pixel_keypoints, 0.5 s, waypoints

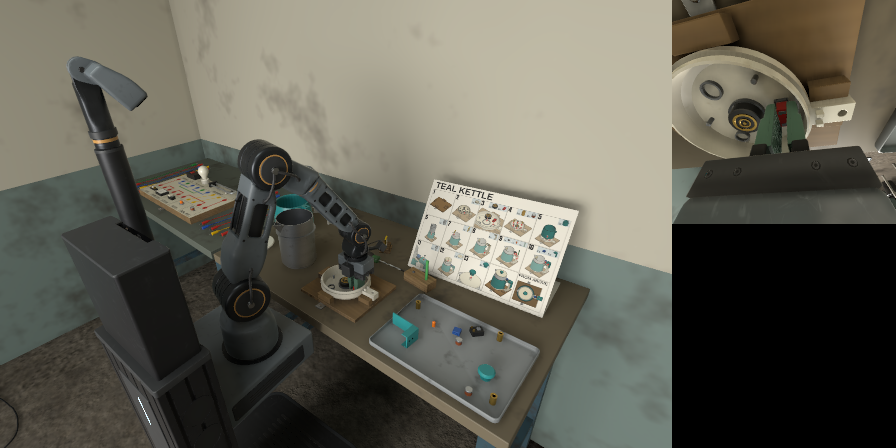R 63 183 1126, 6 88 48, 73 29 -62, 11. Base. Camera 736, -6 -88 -47

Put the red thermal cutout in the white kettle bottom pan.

R518533494517580491523584497 B500500500
